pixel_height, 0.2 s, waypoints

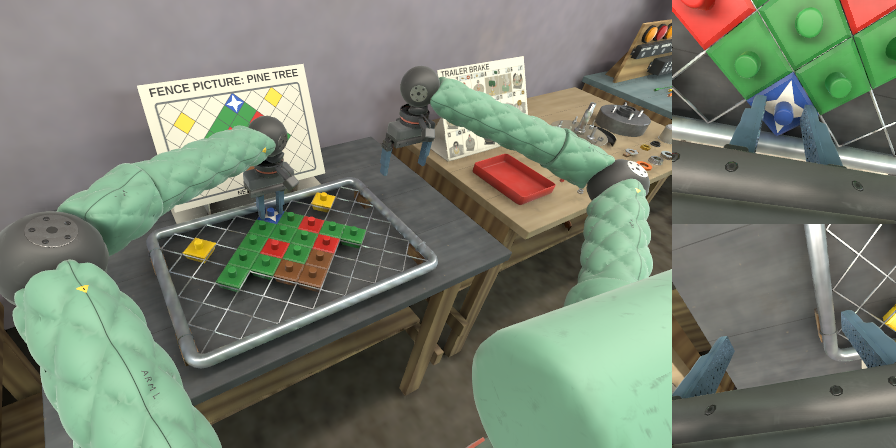R 214 560 898, 0 100 0, -88 0 -48, 110. L -119 652 794, 0 100 0, -87 0 -50, 36. Base. Camera 710, 5 65 76, 100 -7 0

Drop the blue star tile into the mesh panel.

R403164150 L269205074 B500500500
